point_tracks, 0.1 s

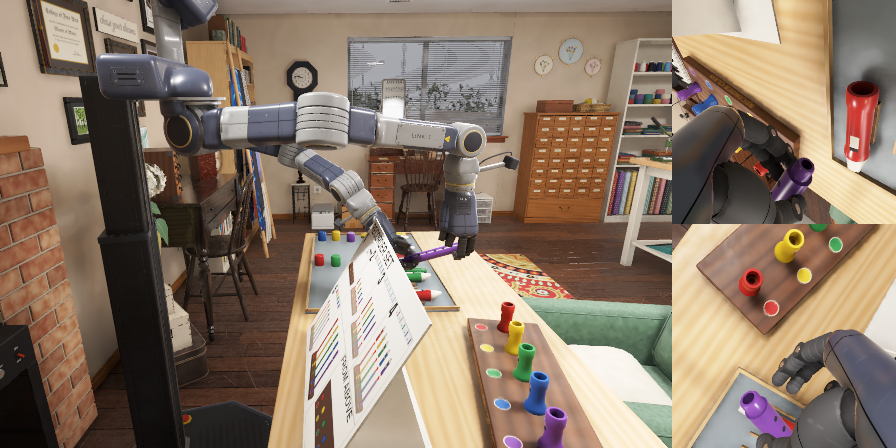R 278 41 927, 3 57 82, -2 82 -57, 43, tips 15 17 125, 24 75 126, 6 76 126, -10 40 66, -21 39 60. L 185 84 997, 87 41 27, 13 -72 68, 18, tips 15 -30 124, 24 -63 126, 7 -63 125, -10 -43 56, -22 -41 51. Base. Camera 496, -1 -96 -29
0: (469.4, 209.5, 0.828)
1: (454.8, 229.2, 0.945)
2: (459.1, 252.8, 0.909)
3: (0.015, 0.017, 0.125)
4: (0.024, 0.075, 0.126)
5: (0.006, 0.076, 0.126)
6: (-0.010, 0.040, 0.066)
7: (-0.021, 0.039, 0.060)
10: (368.7, 237.8, 0.965)
11: (410.2, 251.4, 1.010)
12: (410.1, 263.4, 0.985)
13: (0.015, -0.030, 0.124)
14: (0.024, -0.063, 0.126)
15: (0.007, -0.063, 0.125)
16: (-0.010, -0.043, 0.056)
17: (-0.022, -0.041, 0.051)
base: (0.000, 0.000, 0.000)

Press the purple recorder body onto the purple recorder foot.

0: (467.8, 213.7, 0.843)
1: (454.0, 234.3, 0.957)
2: (457.5, 254.0, 0.927)
3: (0.015, 0.021, 0.125)
4: (0.024, 0.068, 0.126)
5: (0.006, 0.070, 0.126)
10: (368.7, 237.8, 0.965)
11: (410.2, 253.8, 1.005)
12: (410.2, 261.0, 0.990)
13: (0.017, -0.047, 0.119)
14: (0.022, -0.054, 0.123)
15: (0.006, -0.055, 0.122)
16: (-0.010, -0.043, 0.055)
17: (-0.021, -0.041, 0.052)
